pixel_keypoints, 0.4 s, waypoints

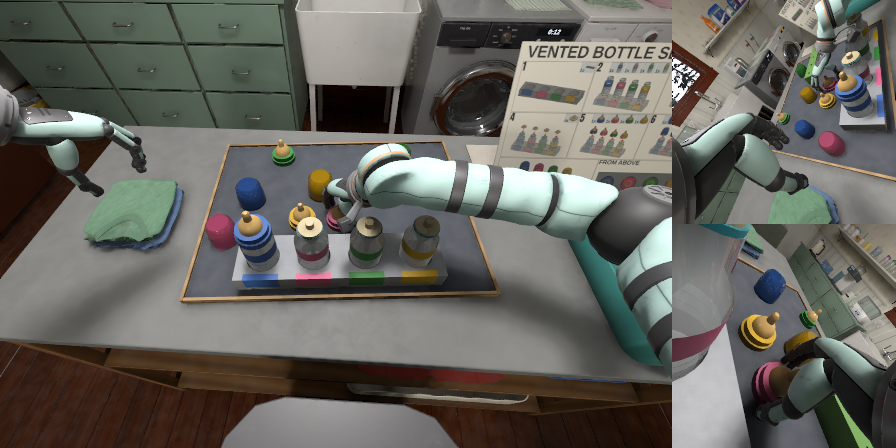R 8 -18 589, 1 59 81, -59 -65 48, 63, tips 13 2 104, 18 77 105, 4 77 105. L -300 -66 396, 1 59 81, -63 64 -45, 46, tips 12 -10 105, 18 -68 105, 3 -69 105. Base. Head 3 45. Camera 493, -1 -59 -81

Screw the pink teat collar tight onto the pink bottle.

R503421500510497513495474487t500513500i500490500m500493500 L211303503258448502305408502t500501500i500500500m500499500 B500500500 E496498
